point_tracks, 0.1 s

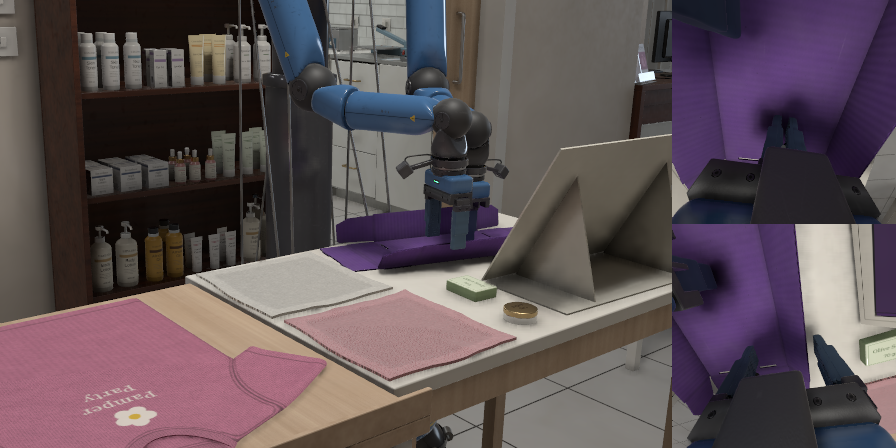R 207 23 1621, -2 96 27, 42 25 -87, 80. L 264 28 1755, -2 97 26, -37 -25 90, 9. Base. Camera 1272, 2 -97 -26
0: (447.5, 173.1, 1.589)
1: (430.4, 228.4, 1.664)
2: (458.5, 242.2, 1.577)
10: (467.3, 179.4, 1.724)
11: (460.4, 234.9, 1.767)
12: (467.4, 238.5, 1.742)
base: (0.000, 0.000, 0.000)

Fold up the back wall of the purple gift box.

0: (448.6, 174.1, 1.587)
1: (431.4, 229.3, 1.663)
2: (459.5, 243.4, 1.576)
10: (467.7, 184.8, 1.727)
11: (460.8, 240.1, 1.770)
12: (467.8, 243.8, 1.745)
